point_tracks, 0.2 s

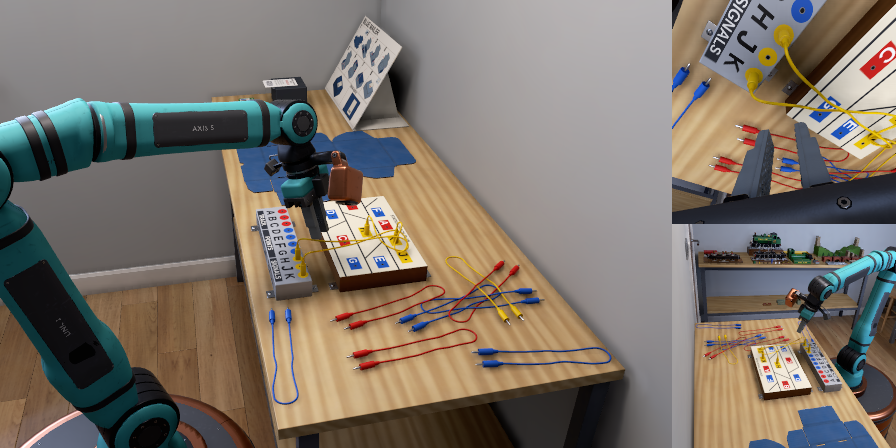R -34 11 1290, 24 90 37, 43 -44 79, 22. Camera 1604, 1 -86 -51
0: (302.5, 172.9, 1.246)
1: (313.3, 233.3, 1.274)
2: (322.8, 223.9, 1.307)

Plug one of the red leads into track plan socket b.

0: (328.8, 184.5, 1.207)
1: (331.8, 245.1, 1.248)
2: (335.0, 234.0, 1.284)
